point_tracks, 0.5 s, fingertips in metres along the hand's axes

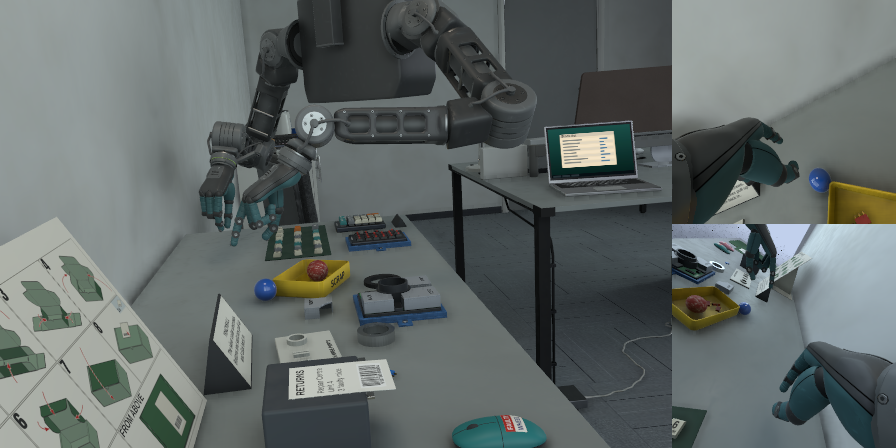R -262 1 1492, 8 98 21, -29 22 -93, 8, tips 15 31 125, 15 63 125, 7 44 74, -10 40 66. L -127 24 1185, 8 98 21, 96 -13 26, 12, tips 29 -48 120, 22 -109 123, 6 -41 67, -10 -38 60. Base. Camera 391, -8 -97 -21
0: (217.2, 172.5, 1.467)
1: (225.8, 222.0, 1.505)
2: (220.4, 224.6, 1.479)
3 thumb: (0.015, 0.031, 0.125)
4 index: (0.015, 0.063, 0.125)
5 middle: (0.007, 0.044, 0.074)
6 ring: (-0.010, 0.040, 0.066)
10: (260.0, 172.0, 1.160)
11: (275.0, 234.8, 1.189)
12: (258.0, 237.1, 1.181)
13 thumb: (0.029, -0.048, 0.120)
14 index: (0.022, -0.109, 0.123)
15 middle: (0.006, -0.041, 0.067)
16 ring: (-0.010, -0.038, 0.060)
base: (0.000, 0.000, 0.000)

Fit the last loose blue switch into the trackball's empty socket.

0: (217.3, 172.5, 1.466)
1: (225.7, 222.0, 1.504)
2: (220.5, 224.6, 1.479)
5 middle: (0.007, 0.043, 0.073)
10: (260.0, 172.0, 1.160)
11: (290.6, 232.7, 1.197)
12: (242.0, 239.3, 1.173)
13 thumb: (0.015, 0.012, 0.123)
14 index: (0.015, -0.105, 0.124)
15 middle: (0.006, -0.044, 0.074)
16 ring: (-0.010, -0.040, 0.066)
